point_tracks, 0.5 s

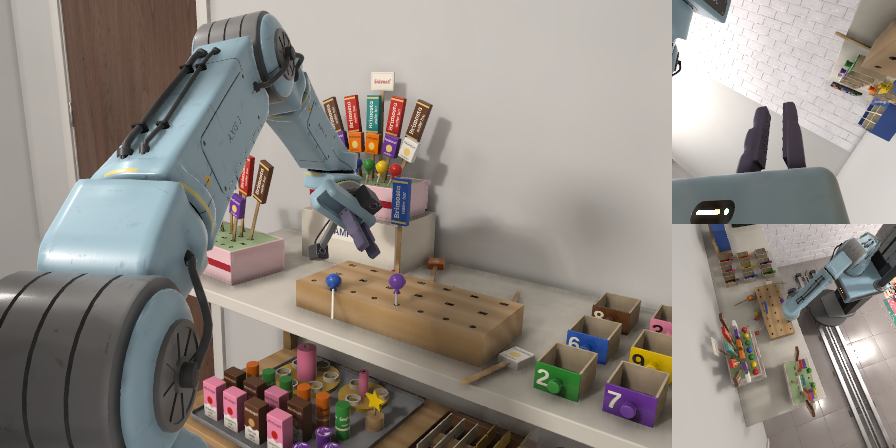R 48 33 814, 29 64 -71, 63 43 64, 15. Base. Camera 391, 1 -97 -25
0: (343.0, 195.4, 0.899)
1: (361.2, 241.5, 0.802)
2: (376.0, 251.5, 0.825)
base: (0.000, 0.000, 0.000)

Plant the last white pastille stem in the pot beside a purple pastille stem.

0: (415.3, 190.2, 0.855)
1: (407.6, 258.6, 0.786)
2: (430.8, 263.2, 0.795)
